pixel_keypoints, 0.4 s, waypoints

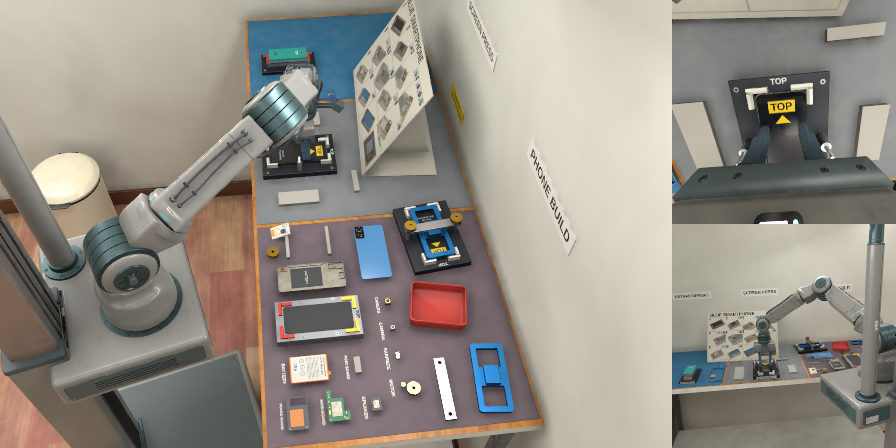R -79 -195 1688, 1 62 78, 11 78 -62, 40. Base. Camera 1238, 0 -62 -78

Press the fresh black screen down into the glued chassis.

R467334502469372503471401501 B500500500
